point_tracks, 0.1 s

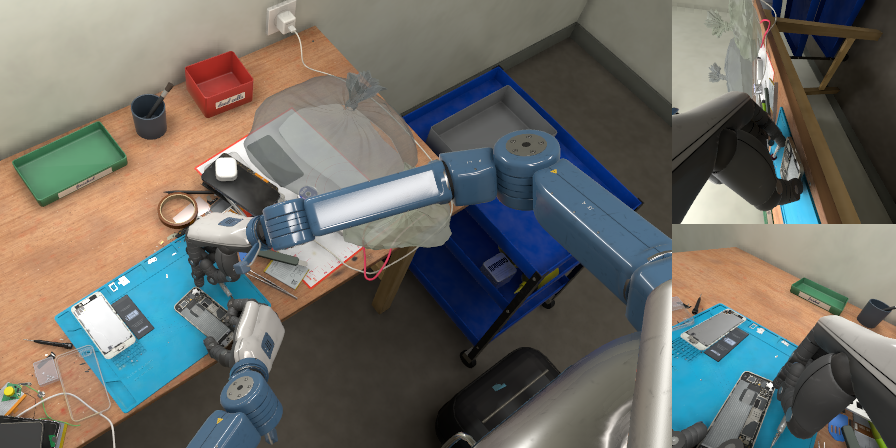R -273 112 1406, -33 71 63, -79 -57 23, 0, tips 29 62 114, 25 66 176, 9 62 106, -14 57 94, -31 55 85. L -216 207 1380, -67 -10 74, -61 64 -47, 38, tips 19 -24 176, 21 -105 178, 9 -62 94, -14 -59 84, -30 -58 76. Camera 1323, 13 -51 -85
0: (213.0, 237.1, 1.330)
1: (203.9, 281.1, 1.403)
2: (196.5, 275.3, 1.408)
3: (0.029, 0.062, 0.114)
4: (0.025, 0.066, 0.176)
5: (0.009, 0.062, 0.106)
6: (-0.014, 0.057, 0.094)
7: (-0.031, 0.055, 0.085)
10: (262.1, 340.4, 1.291)
11: (216.2, 337.6, 1.366)
12: (236.2, 316.8, 1.393)
13: (0.019, -0.024, 0.176)
14: (0.021, -0.105, 0.178)
15: (0.009, -0.062, 0.094)
16: (-0.014, -0.059, 0.084)
17: (-0.030, -0.058, 0.076)

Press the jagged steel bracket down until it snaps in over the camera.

0: (210.7, 244.6, 1.327)
1: (201.8, 288.2, 1.401)
2: (194.4, 282.4, 1.405)
4: (0.025, 0.069, 0.177)
5: (0.009, 0.062, 0.105)
10: (261.8, 340.9, 1.293)
11: (218.6, 335.6, 1.371)
12: (233.6, 320.1, 1.392)
13: (0.022, -0.030, 0.176)
14: (0.022, -0.099, 0.177)
16: (-0.015, -0.059, 0.084)
